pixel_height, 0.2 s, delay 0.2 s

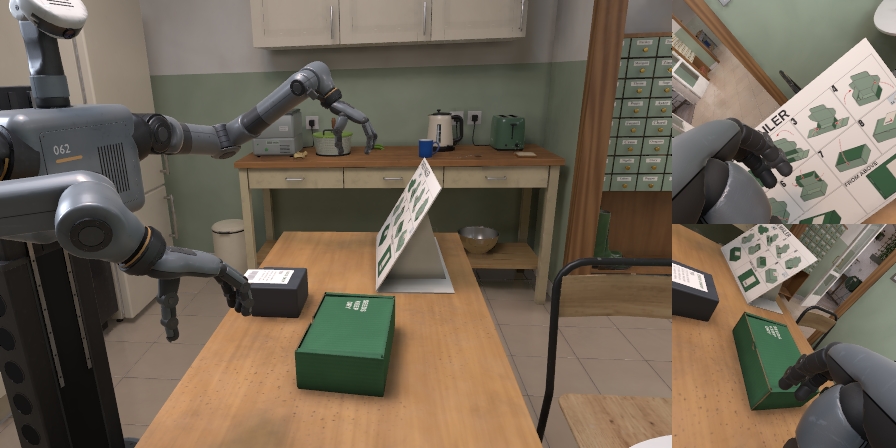R -204 334 637, 10 99 9, 78 -13 61, 84, tips 17 -4 124, 28 97 125, 6 98 124, -17 97 121. L 44 200 1333, 0 100 0, -99 0 10, 56, tips 17 -10 123, 27 -83 124, 6 -83 124, -16 -83 121. Base. Camera 522, -1 30 95, 100 3 0

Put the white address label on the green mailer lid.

R204314188500500500501t500501500i500501500m500500500r500500500 L353148322500500500501t500500500i500499500m500501500r500500500 B396500500
